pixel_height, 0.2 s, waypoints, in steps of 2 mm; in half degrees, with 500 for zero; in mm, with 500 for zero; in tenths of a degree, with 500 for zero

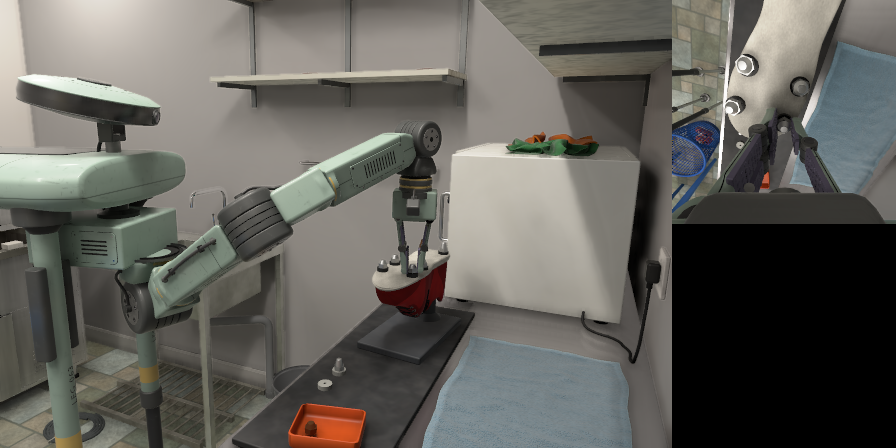R 155 288 986, 0 100 0, 98 0 -20, 17. Base. Camera 1406, 0 21 98, 100 0 0

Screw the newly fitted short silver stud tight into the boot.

R412262559500543500495 B499500500
